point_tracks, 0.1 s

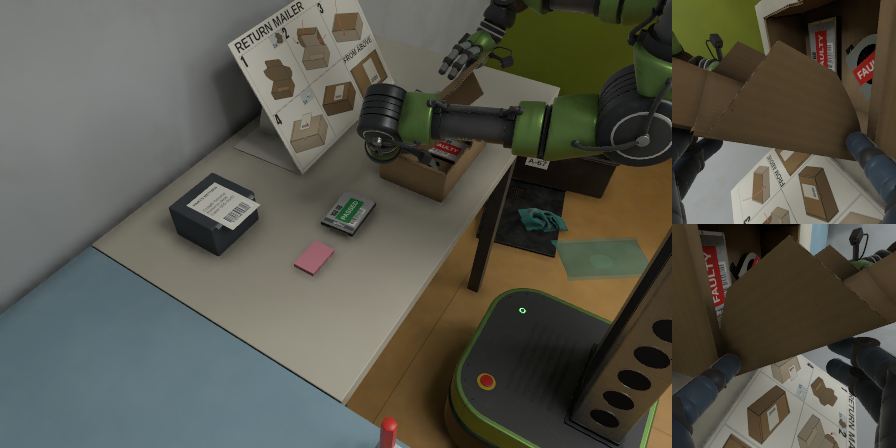R 242 -304 1162, -65 73 -22, -13 -39 -91, 69, tips 0 -44 146, 12 42 147, -12 42 147. L 143 -191 1039, 44 -35 83, -40 75 53, 101, tips 0 60 145, 12 -59 146, -12 -57 147. Base. Camera 758, -3 -69 -72
0: (479.2, 46.3, 1.188)
1: (445.6, 95.2, 1.202)
2: (448.1, 69.4, 1.121)
3: (0.000, -0.044, 0.146)
4: (0.012, 0.042, 0.147)
5: (-0.012, 0.042, 0.147)
10: (386.4, 138.0, 0.940)
11: (394.3, 150.2, 1.071)
12: (423.9, 97.4, 1.007)
13: (0.000, 0.060, 0.145)
14: (0.012, -0.059, 0.146)
15: (-0.012, -0.057, 0.147)
base: (0.000, 0.000, 0.000)

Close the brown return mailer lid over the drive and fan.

0: (480.8, 46.7, 1.188)
1: (446.8, 99.5, 1.216)
2: (449.0, 65.8, 1.110)
3: (0.000, -0.072, 0.141)
10: (385.7, 140.7, 0.947)
11: (392.0, 155.8, 1.083)
12: (426.0, 95.2, 1.008)
13: (0.000, 0.080, 0.139)
14: (0.012, -0.058, 0.146)
15: (-0.012, -0.058, 0.147)
